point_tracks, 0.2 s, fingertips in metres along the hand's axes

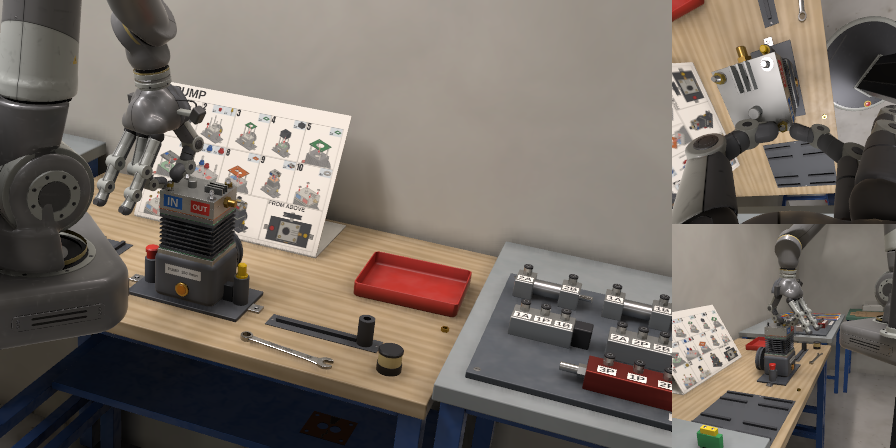R -287 -71 1629, 7 89 44, -61 39 -69, 13, tips 0 -19 158, 30 122 159, 0 17 160, -30 124 157. Base. Camera 1596, 9 -92 -39
0: (157.9, 115.8, 1.576)
1: (175.2, 178.1, 1.641)
2: (161.4, 184.9, 1.618)
3 thumb: (0.000, -0.019, 0.158)
4 index: (0.030, 0.122, 0.159)
5 middle: (0.000, 0.017, 0.160)
6 ring: (-0.030, 0.124, 0.157)
base: (0.000, 0.000, 0.000)

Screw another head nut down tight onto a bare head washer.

0: (157.8, 115.7, 1.576)
1: (174.6, 178.3, 1.640)
2: (161.8, 184.5, 1.619)
3 thumb: (0.000, -0.016, 0.158)
4 index: (0.030, 0.125, 0.157)
5 middle: (0.000, 0.015, 0.160)
6 ring: (-0.030, 0.124, 0.158)
